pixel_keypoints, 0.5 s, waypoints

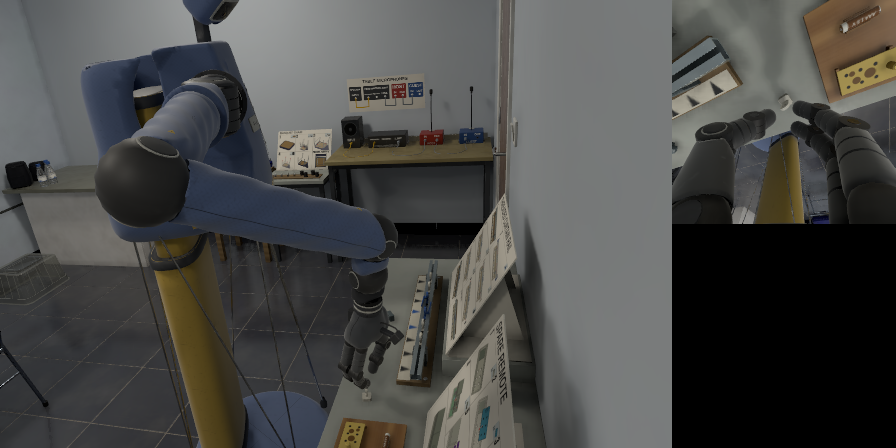R 69 330 1101, 2 87 49, -68 37 -64, 20, tips 0 -22 176, 15 20 178, -15 20 178. Base. Camera 798, -10 -92 -37

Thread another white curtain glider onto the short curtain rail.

R521639537526708505526719499t500501500i500500500m500500500 B500500500
